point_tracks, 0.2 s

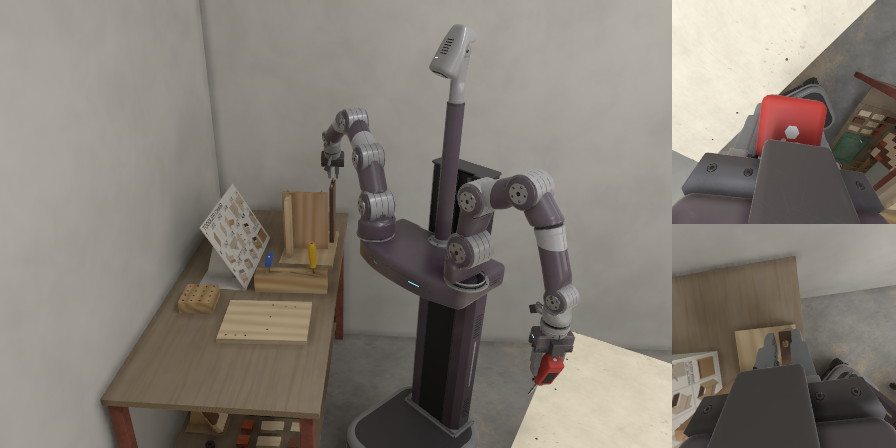R -12 -213 2275, 2 59 80, 100 1 -4, 20. L 545 378 1383, 0 89 45, -100 1 -1, 46. Base. Camera 1908, 0 -89 -45
0: (331.6, 153.9, 2.178)
1: (327.7, 173.3, 2.276)
2: (337.0, 173.4, 2.274)
10: (552.2, 330.9, 1.329)
11: (531.2, 367.8, 1.383)
12: (556.2, 367.6, 1.384)
base: (0.000, 0.000, 0.000)

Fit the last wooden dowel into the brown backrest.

0: (331.5, 152.7, 2.173)
1: (327.6, 172.3, 2.270)
2: (336.9, 172.3, 2.268)
10: (552.3, 330.6, 1.329)
11: (533.2, 367.6, 1.382)
12: (554.4, 367.4, 1.383)
